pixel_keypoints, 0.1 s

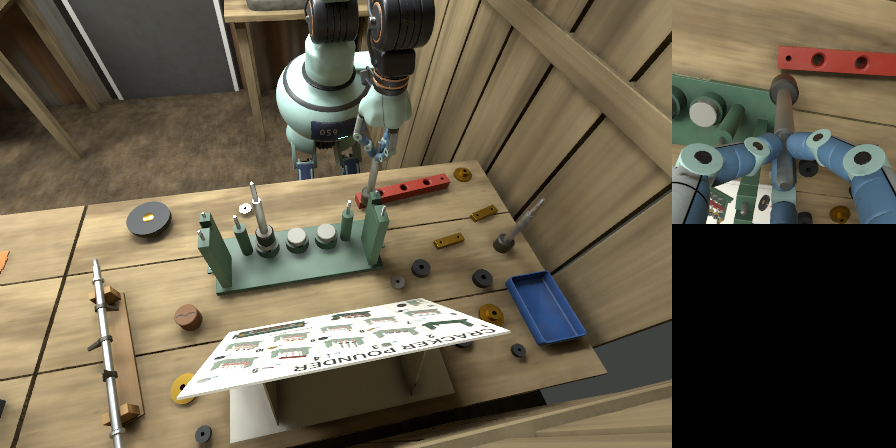R 87 -150 668, -3 56 83, 99 14 -6, 4, tips 0 -10 146, 9 5 146, -9 5 146. Base. Camera 685, 4 -57 -82

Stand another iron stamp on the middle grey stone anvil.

R519317457510394462518396463t500512493i484491489m517491489 B500500500
